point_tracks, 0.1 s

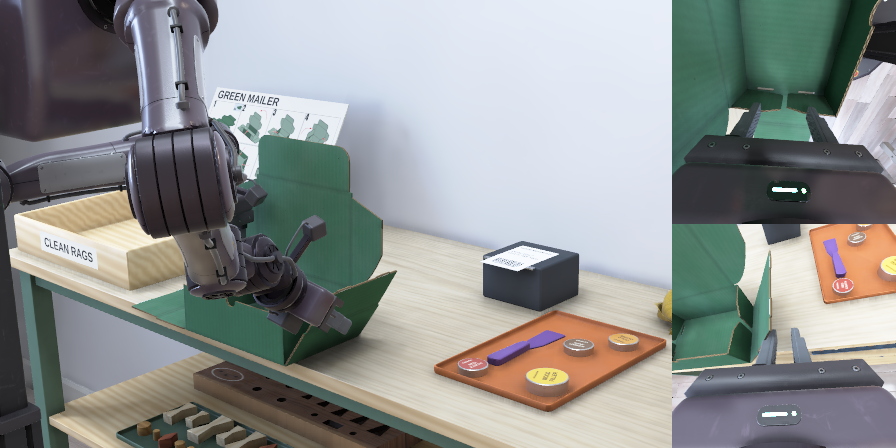R -2 134 1514, 51 40 76, 71 31 -63, 20. L -188 73 1787, 1 94 34, -70 25 -67, 66. Base. Camera 631, -4 -96 -27
0: (286.6, 289.2, 1.422)
1: (323.4, 314.4, 1.526)
2: (344.0, 325.0, 1.501)
10: (216.6, 198.0, 1.746)
11: (199.0, 275.1, 1.759)
12: (239.9, 260.7, 1.816)
base: (0.000, 0.000, 0.000)

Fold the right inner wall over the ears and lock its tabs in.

0: (277.8, 264.7, 1.431)
1: (310.5, 292.9, 1.537)
2: (330.4, 304.7, 1.513)
10: (215.9, 202.6, 1.748)
11: (198.4, 279.6, 1.761)
12: (239.3, 264.9, 1.818)
